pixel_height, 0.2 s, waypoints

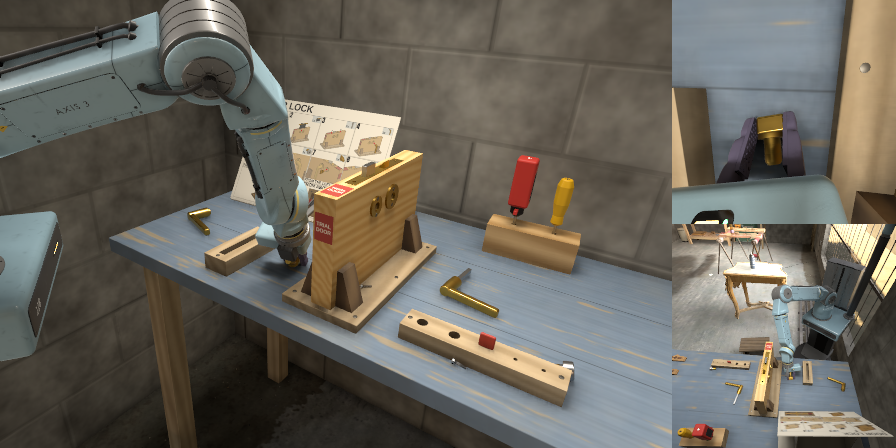R -50 471 830, 17 88 45, 94 0 -34, 29. Base. Camera 486, 2 42 91, 100 -5 0

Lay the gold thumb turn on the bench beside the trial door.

R300254028528499490471 B500500500
